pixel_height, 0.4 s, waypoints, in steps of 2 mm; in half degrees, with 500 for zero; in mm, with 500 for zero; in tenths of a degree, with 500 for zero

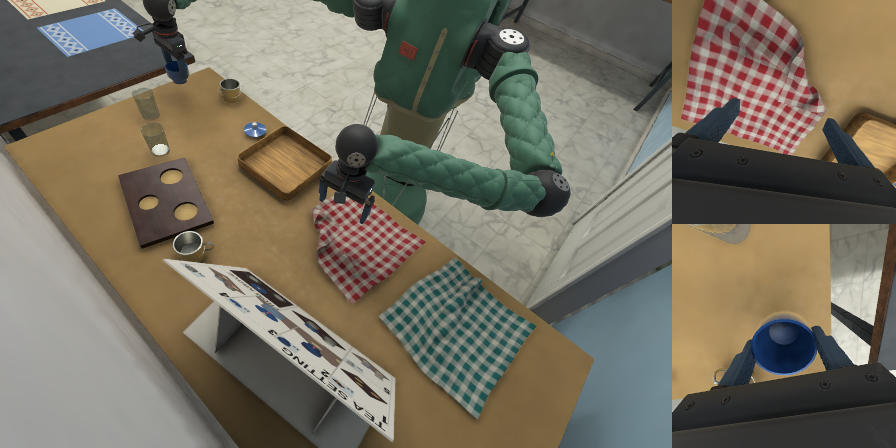R -467 725 1116, -1 100 -1, -76 0 65, 71. L 102 685 536, 0 100 0, -86 0 51, 110. Base. Camera 1618, 10 81 57, 99 -12 0

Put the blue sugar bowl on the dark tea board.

R167070470501500499491 L342206466500500500500 B500500500
